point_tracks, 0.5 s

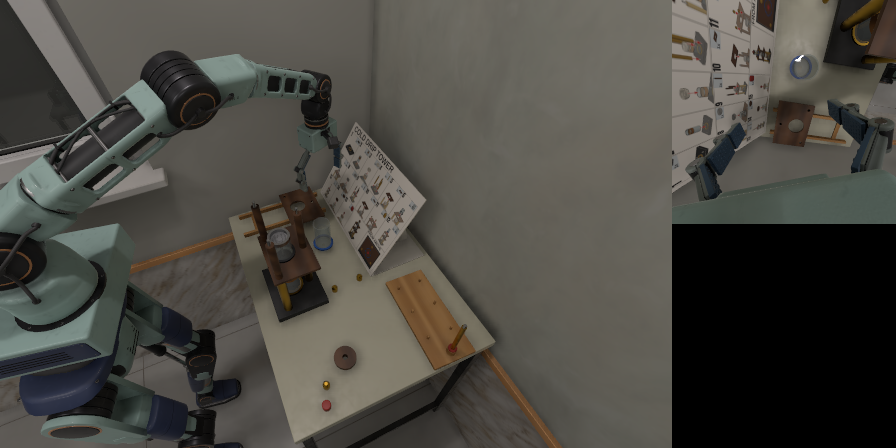R -44 -142 1008, 3 68 74, -68 56 -48, 134. Base. Camera 874, -4 -67 -74
0: (317.5, 142.3, 0.919)
1: (337.5, 164.2, 1.044)
2: (301.9, 189.0, 0.971)
base: (0.000, 0.000, 0.000)

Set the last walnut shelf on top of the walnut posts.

0: (296.6, 159.1, 1.049)
1: (320.6, 179.5, 1.162)
2: (280.2, 195.8, 1.114)
